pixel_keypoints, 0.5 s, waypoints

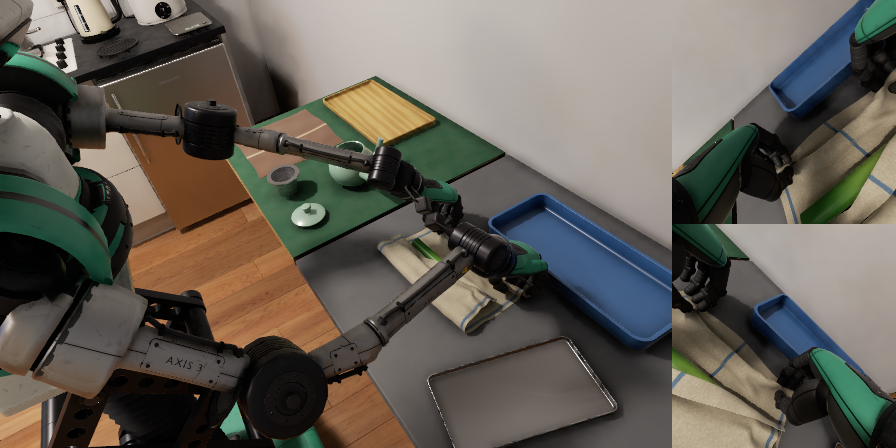R 308 112 820, 18 72 67, 78 -52 34, 6, tips 16 41 121, 21 60 123, 4 63 123, -13 62 122, -27 64 110. L 224 10 954, 18 73 66, -91 38 -17, 5, tips 17 -41 121, 21 -60 123, 4 -63 123, -13 -62 122, -28 -64 109. Base. Camera 692, -17 -73 -66

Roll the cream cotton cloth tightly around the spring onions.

R673527502664600502671591500t500504500i500497500m500498500r500497500l500497500 L601441504598511504607506503t500497499i500502500m500502500r500503500l500503500 B500500500
